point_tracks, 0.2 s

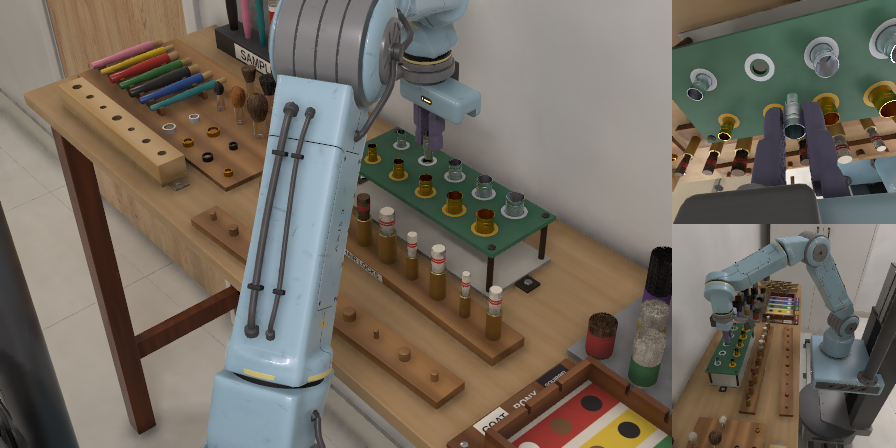R 115 -114 1209, 5 80 59, 62 44 -65, 13. Base. Camera 765, -5 -80 -60
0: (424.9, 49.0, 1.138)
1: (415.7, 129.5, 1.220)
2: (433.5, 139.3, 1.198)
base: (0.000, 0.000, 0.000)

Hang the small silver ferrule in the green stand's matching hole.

0: (424.2, 50.0, 1.167)
1: (416.5, 129.1, 1.247)
2: (431.5, 137.3, 1.229)
